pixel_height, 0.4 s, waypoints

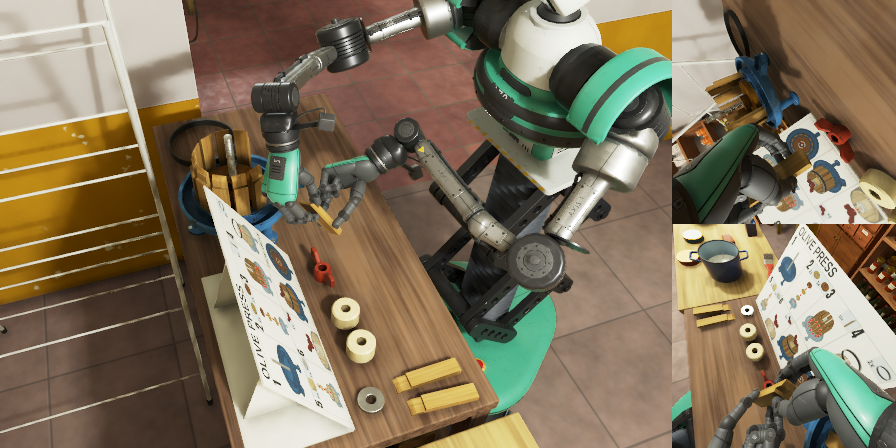R -24 825 786, 46 86 20, -38 40 -84, 13, tips 15 32 124, 24 60 126, 6 60 126, -10 40 66, -22 40 59. L 7 876 805, -39 41 -82, 79 -32 -53, 24, tips 15 -27 124, 24 -66 126, 7 -66 125, -10 -42 56, -22 -41 51. Base. Camera 1018, 2 74 67, 100 -2 0

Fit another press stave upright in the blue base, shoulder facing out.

R312207193500500500487t501509497i499496498m500495497r500500497l501500497 L328218142500500500485t501494499i500504499m499503499r500500500l500500500 B500500500
